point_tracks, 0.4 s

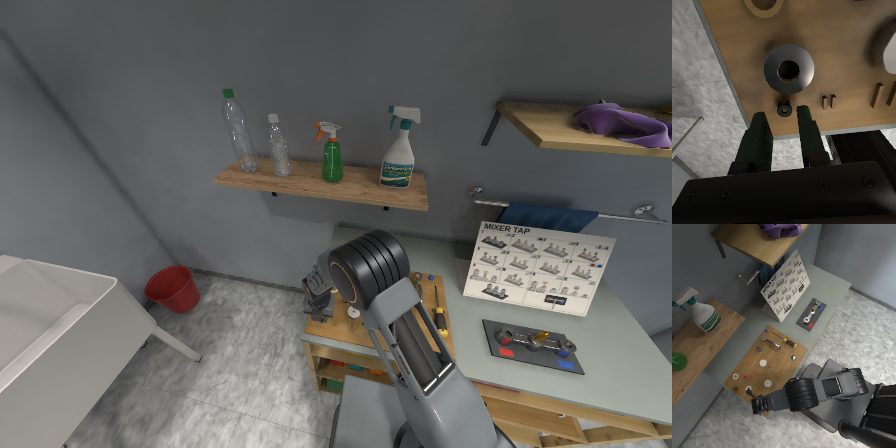R -53 315 774, 0 74 67, 99 11 -13, 28. Base. Camera 808, 0 -74 -68
0: (317.8, 296.1, 0.693)
1: (312.9, 313.0, 0.777)
2: (326.5, 315.3, 0.771)
base: (0.000, 0.000, 0.000)

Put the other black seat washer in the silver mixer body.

0: (318.1, 300.0, 0.707)
1: (313.3, 316.2, 0.791)
2: (326.6, 318.4, 0.785)
